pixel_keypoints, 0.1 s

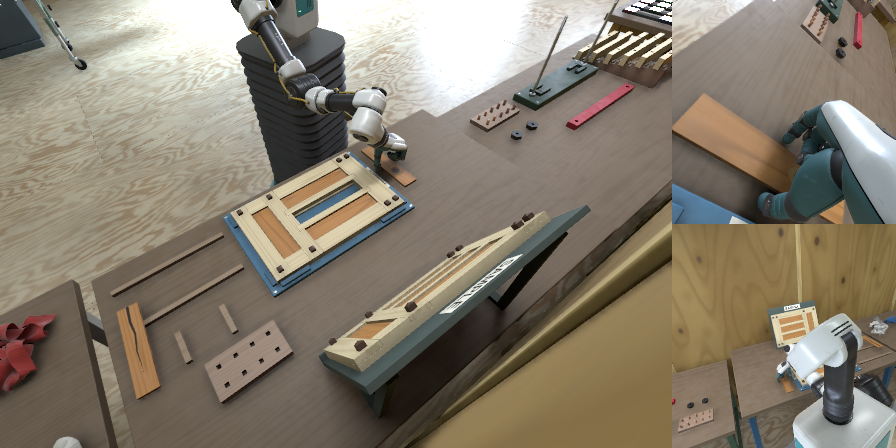R 166 -197 1061, 6 62 78, 81 -49 32, 40, tips 15 9 125, 15 85 125, 6 44 74, -10 40 66, -22 39 60. Base. Camera 1560, -6 -61 -79

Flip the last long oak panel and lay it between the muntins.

R553361502545412505555404500t500505500i500493500m500500500l500500500 B500500500
